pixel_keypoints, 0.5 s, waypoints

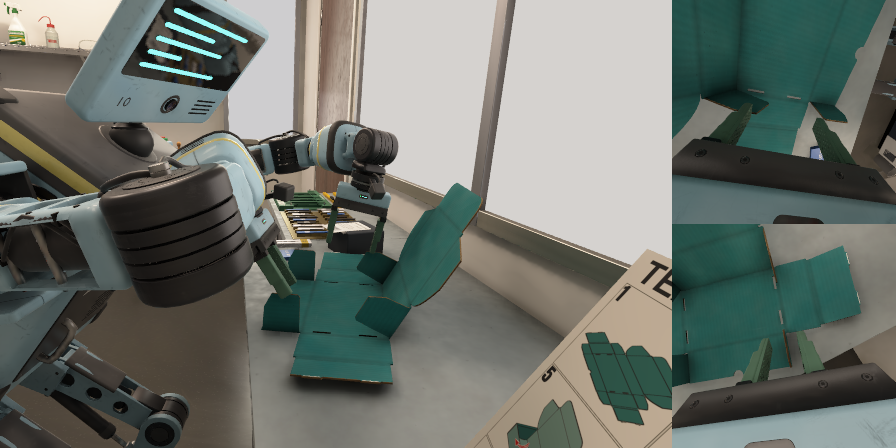R -82 98 652, 49 85 18, -5 24 -97, 36. L 33 39 863, -23 94 25, -97 -23 -1, 86. Base. Camera 351, 5 -97 -25

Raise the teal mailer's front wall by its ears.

R411526512450613486448621540 L528449501489518501539537502 B500500500
